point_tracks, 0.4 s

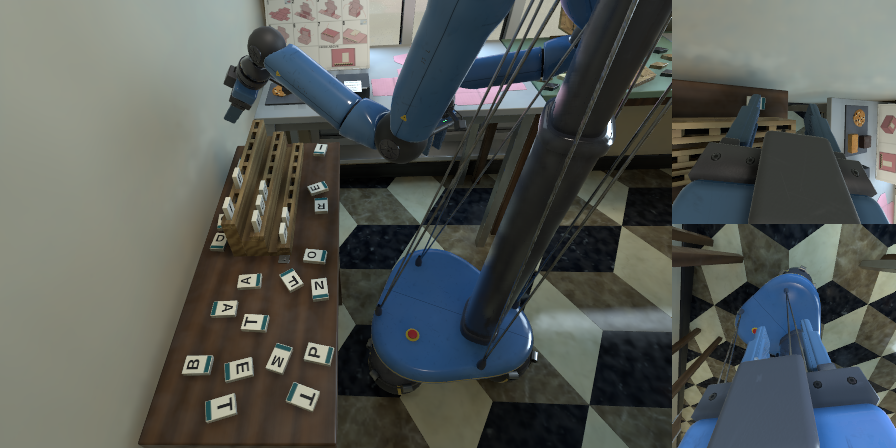R 295 -238 1134, -2 66 75, 81 -43 40, 44. L -251 -291 901, -52 25 82, 13 -92 37, 60. Base. Camera 1489, -5 -68 -73
0: (438.8, 111.9, 1.044)
1: (422.7, 150.0, 1.121)
2: (437.1, 142.8, 1.147)
10: (249.1, 77.0, 0.803)
11: (237.0, 92.4, 0.916)
12: (229.5, 118.3, 0.887)
base: (0.000, 0.000, 0.000)

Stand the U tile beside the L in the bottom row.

0: (438.5, 111.9, 1.045)
1: (422.4, 149.9, 1.122)
2: (436.8, 142.8, 1.147)
10: (217.9, 55.1, 0.816)
11: (229.3, 94.5, 0.933)
12: (221.9, 112.1, 0.881)
